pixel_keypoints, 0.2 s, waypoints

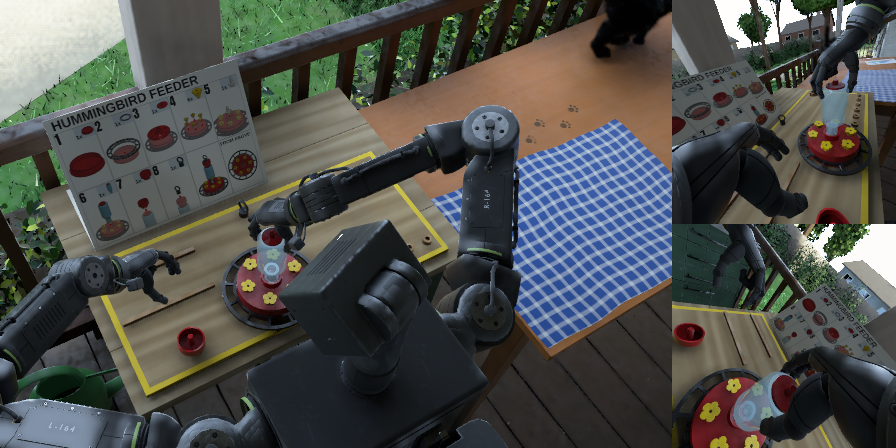R -122 32 1313, -6 61 79, -88 -41 25, 51, tips 13 8 104, 20 71 105, 5 71 105, -8 34 48, -18 34 44. L -308 111 1260, 42 59 69, -15 79 -59, 50, tips 13 -8 104, 20 -71 105, 5 -70 105, -8 -34 55, -18 -33 50. Base. Camera 1281, 8 -58 -81

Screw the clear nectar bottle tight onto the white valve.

R437465502442540497430507506t501524496i499487498m500487498r500501499l500501499 L292533500327611501338567499t500500500i501500499m500500500r500500500l500500500 B500500500
